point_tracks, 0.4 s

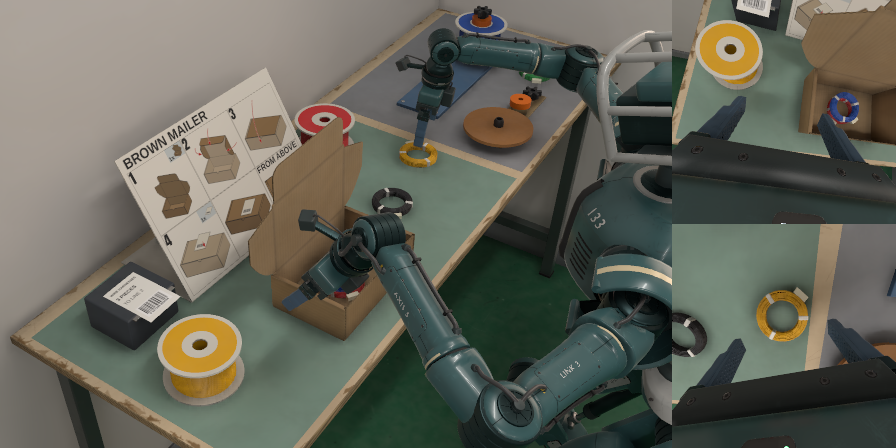R 204 -219 1906, -11 74 66, 33 -60 73, 109. L -40 95 1340, -48 37 79, 59 -53 61, 95. Base. Camera 1121, 1 -77 -63
0: (434.5, 81.6, 1.827)
1: (417.3, 141.6, 1.859)
2: (431.3, 112.5, 1.953)
10: (346.7, 256.7, 1.244)
11: (331.1, 262.0, 1.375)
12: (287.4, 303.7, 1.304)
base: (0.000, 0.000, 0.000)

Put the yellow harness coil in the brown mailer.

0: (429.4, 100.6, 1.857)
1: (412.5, 159.4, 1.889)
2: (426.6, 129.8, 1.984)
10: (346.7, 256.6, 1.244)
11: (331.1, 262.0, 1.375)
12: (287.4, 303.6, 1.305)
